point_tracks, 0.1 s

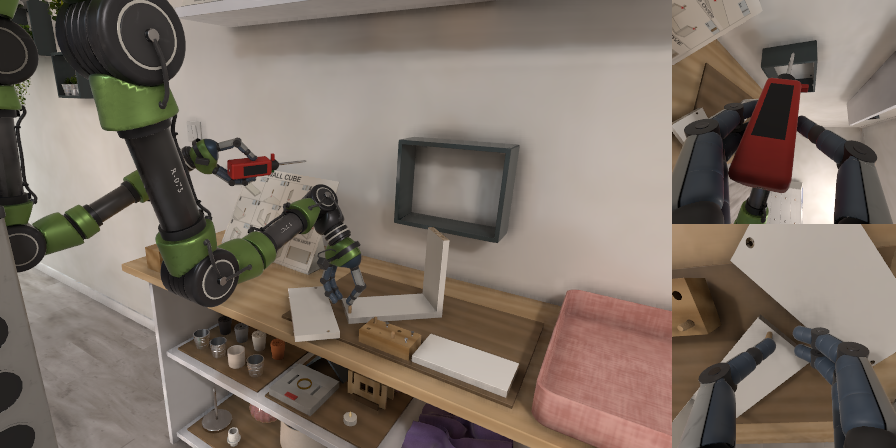R 18 178 1011, 1 95 30, -83 -16 53, 19, tips 0 -18 144, 12 18 146, -12 19 147. L -218 -153 1079, 97 16 19, 23 -86 -46, 35, tips 0 19 141, 12 -33 148, -12 -32 148. Base. Camera 1314, 1 -95 -30
0: (342.2, 250.3, 0.975)
1: (349.2, 298.6, 1.001)
2: (335.7, 294.5, 1.022)
3: (0.000, -0.018, 0.144)
4: (0.012, 0.018, 0.146)
5: (-0.012, 0.019, 0.147)
10: (202.8, 155.0, 1.057)
11: (252.0, 153.9, 1.067)
12: (249.1, 173.3, 1.092)
13: (0.000, 0.019, 0.141)
14: (0.012, -0.033, 0.148)
15: (-0.012, -0.032, 0.148)
base: (0.000, 0.000, 0.000)

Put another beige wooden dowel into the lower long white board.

0: (342.3, 254.5, 0.978)
1: (349.2, 302.9, 1.003)
2: (333.9, 297.9, 1.026)
3: (0.000, -0.022, 0.147)
4: (0.012, 0.019, 0.146)
5: (-0.012, 0.018, 0.147)
10: (203.3, 154.8, 1.058)
11: (252.1, 156.4, 1.071)
12: (249.9, 170.6, 1.089)
13: (0.000, -0.012, 0.122)
14: (0.012, 0.002, 0.136)
15: (-0.012, 0.001, 0.136)
